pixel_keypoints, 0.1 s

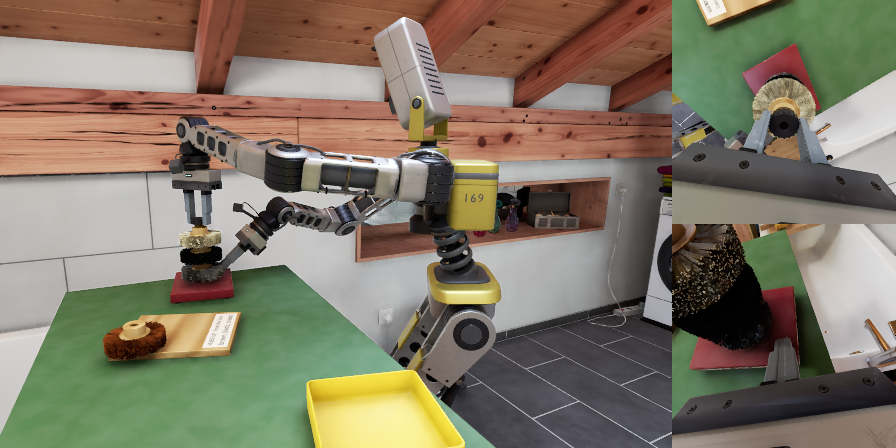R -298 108 1122, -69 70 -17, -40 -19 90, 0. L -330 -12 1016, 0 98 20, -92 -9 39, 36. Base. Camera 374, 0 -98 -20

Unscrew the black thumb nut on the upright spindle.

R421515501390564499387560506 L360418500353492488373492513 B500500500
